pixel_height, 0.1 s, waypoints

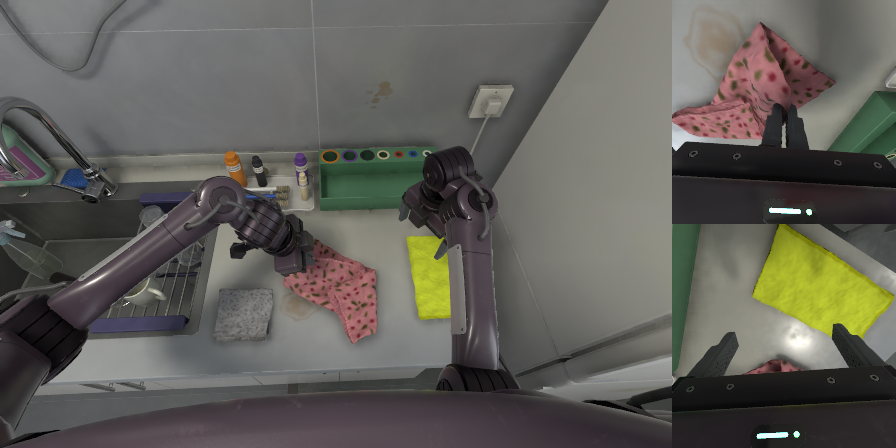R 191 609 384, 0 100 0, 55 0 -84, 110. L -61 635 337, 31 93 19, -11 -16 98, 4. Base. Camera 721, 0 83 56, 100 0 0

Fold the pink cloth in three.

R420233112500500501500 L303263088503512500502 B500500500
